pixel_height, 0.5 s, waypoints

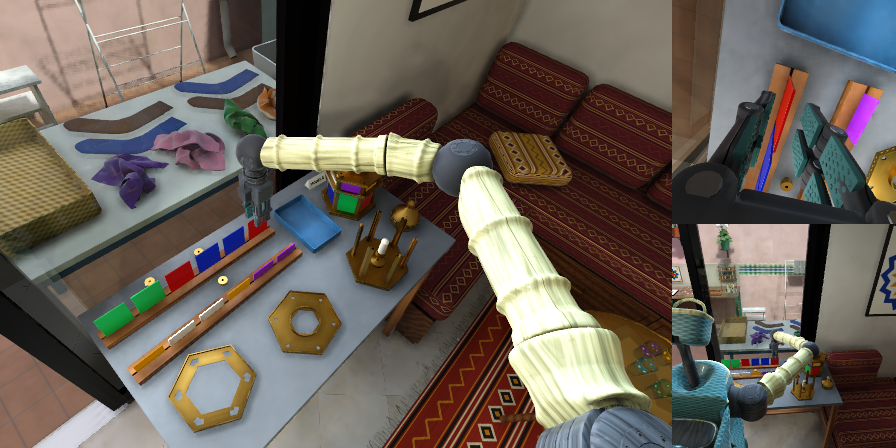R -120 833 694, 1 100 0, 73 -1 -68, 30. Base. Camera 948, 10 77 63, 99 -13 0

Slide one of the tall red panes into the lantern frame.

R257217098500499500500 B500500500
